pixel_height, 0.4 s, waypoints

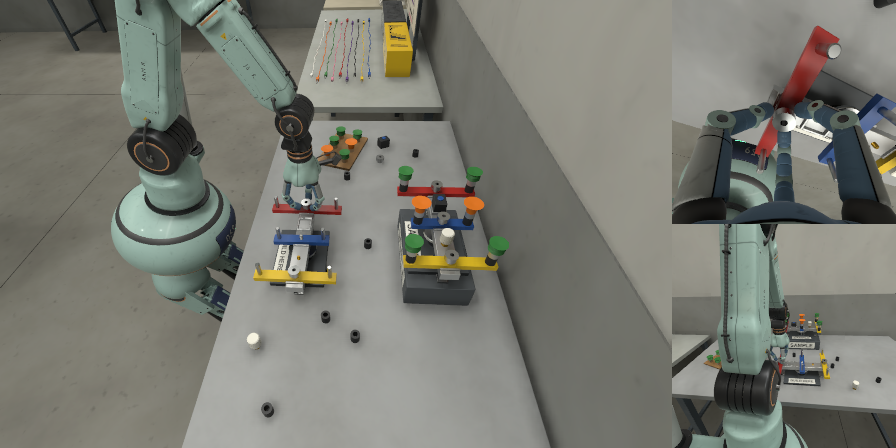R -100 624 671, 0 100 1, -17 1 -99, 29, tips 0 -22 147, 20 11 146, -19 12 146. Base. Camera 723, -2 73 69, 100 3 0

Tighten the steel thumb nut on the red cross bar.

R305201099499398500501t500501500i500500500m500500500 B500500500
